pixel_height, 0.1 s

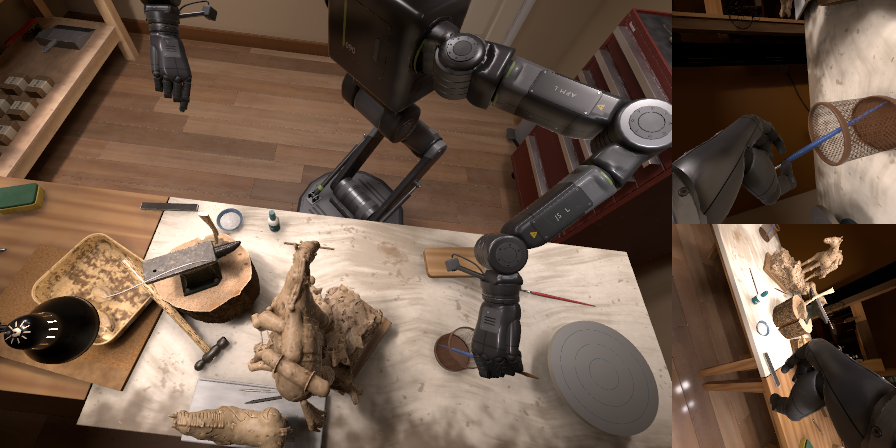R -344 574 635, -29 95 -14, 44 0 -90, 21, tips 15 22 124, 15 73 125, 7 43 74, -10 40 66, -22 39 60. L 356 642 50, 57 63 -53, 66 4 75, 5, tips 18 -31 107, 19 -58 109, 7 -44 67, -10 -42 60, -22 -40 54. Camera 785, 5 88 47, 100 -6 0

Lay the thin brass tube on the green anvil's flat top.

R179099211t500500500i500499500l500500500 L503366143500500500509t499505500i498491499m500501506r500500502l501500502
